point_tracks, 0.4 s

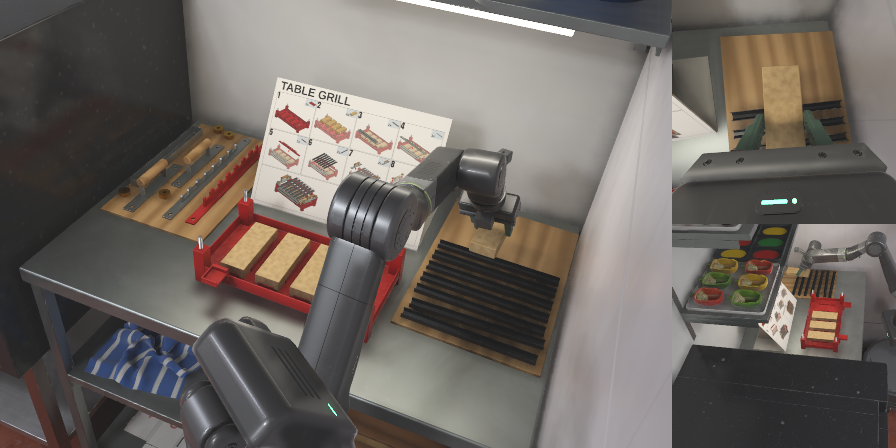R 327 5 1390, 28 44 86, 89 23 -40, 55. Base. Camera 982, 6 -78 -62
0: (487.4, 198.2, 1.288)
1: (474.7, 221.1, 1.405)
2: (510.2, 229.4, 1.375)
base: (0.000, 0.000, 0.000)

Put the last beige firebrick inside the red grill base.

0: (443.6, 196.2, 1.247)
1: (435.9, 220.4, 1.363)
2: (467.1, 227.5, 1.337)
